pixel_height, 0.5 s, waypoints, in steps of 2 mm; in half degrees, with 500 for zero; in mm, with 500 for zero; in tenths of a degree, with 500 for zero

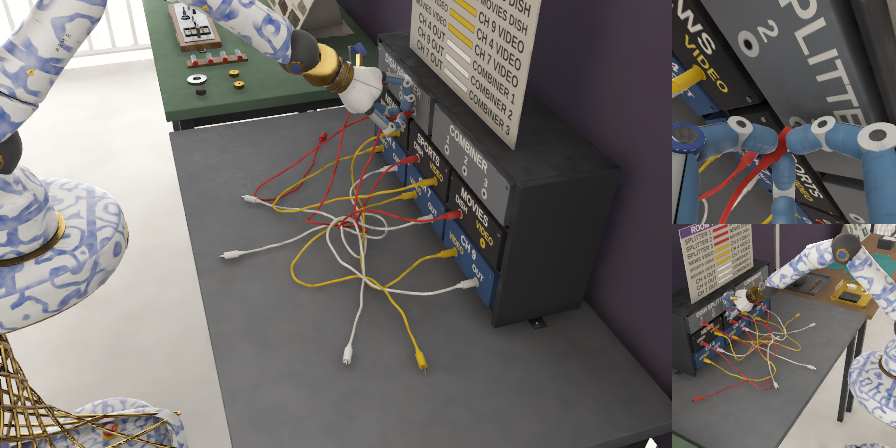R 126 593 1123, 77 59 23, 53 -41 -74, 10, tips 0 -14 132, 10 5 131, -12 7 132. Base. Camera 1628, 0 60 80, 100 1 0

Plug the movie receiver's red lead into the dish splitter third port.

R407116515501500496490t500507495i494498496m509491492 B500500500
